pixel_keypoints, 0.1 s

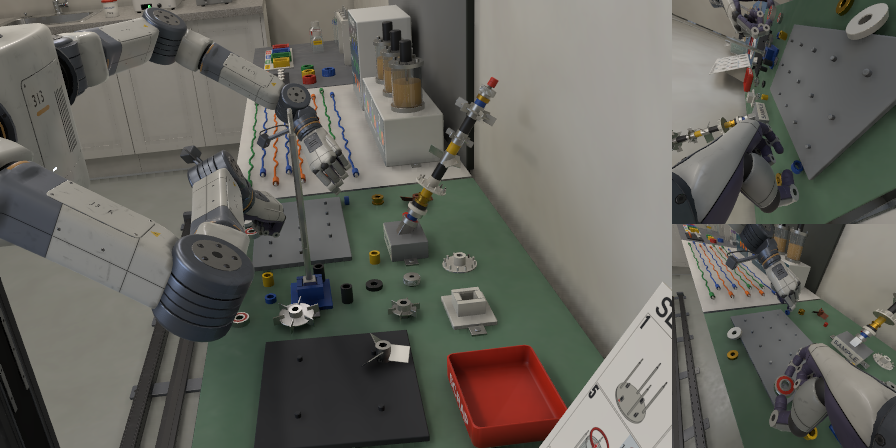R -156 25 1248, -18 73 66, 72 -36 59, 16, tips 17 25 106, 17 68 108, 7 44 67, -10 41 60, -21 41 54. L 9 -76 1483, 57 72 39, -8 -43 90, 14, tips 18 -26 106, 18 -68 108, 7 -43 74, -10 -40 66, -22 -39 60. Camera 612, -9 -90 -43

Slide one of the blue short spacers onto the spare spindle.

R421429451407512456421502454t500502499i500497499m500500500r500500500l501499500 L472386500503442502504453498t500500500i500500500m500500500r500500500l500500500
